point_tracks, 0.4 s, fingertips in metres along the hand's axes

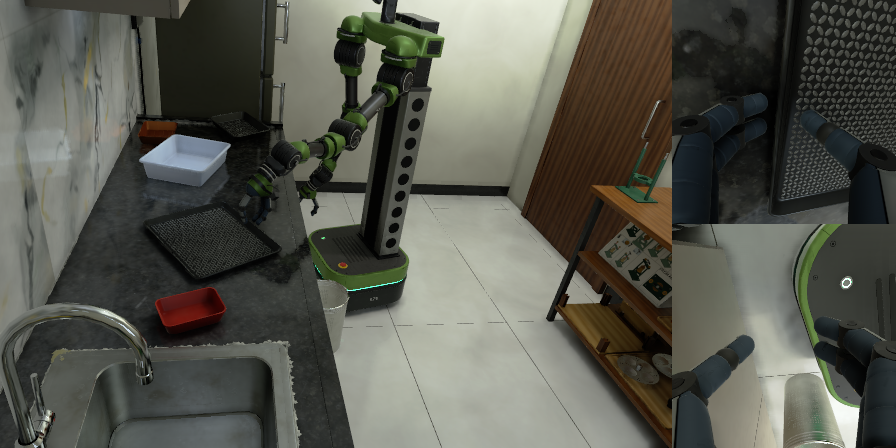R -158 -62 2641, -11 86 50, 98 2 18, 50, tips 0 -34 145, 12 33 147, -12 33 146. L -272 -16 1605, -30 89 35, -70 5 -72, 27, tips 0 23 145, 12 -22 147, -12 -22 147. Base. Camera 1709, 11 -86 -50
0: (307.0, 190.9, 2.582)
1: (298.5, 211.0, 2.635)
2: (311.7, 211.4, 2.648)
3 thumb: (0.000, -0.034, 0.145)
4 index: (0.012, 0.033, 0.147)
5 middle: (-0.012, 0.033, 0.146)
10: (259.3, 183.7, 1.563)
11: (244.1, 218.3, 1.588)
12: (256.2, 217.7, 1.622)
13 thumb: (0.000, 0.023, 0.145)
14 index: (0.012, -0.022, 0.147)
15 middle: (-0.012, -0.022, 0.147)
base: (0.000, 0.000, 0.000)

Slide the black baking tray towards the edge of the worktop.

0: (307.1, 190.9, 2.582)
1: (298.5, 211.0, 2.635)
2: (311.7, 211.4, 2.648)
4 index: (0.012, 0.033, 0.146)
10: (259.1, 186.9, 1.570)
11: (246.0, 221.3, 1.600)
12: (254.0, 220.8, 1.622)
13 thumb: (0.000, 0.015, 0.145)
14 index: (0.012, -0.013, 0.147)
15 middle: (-0.012, -0.013, 0.147)
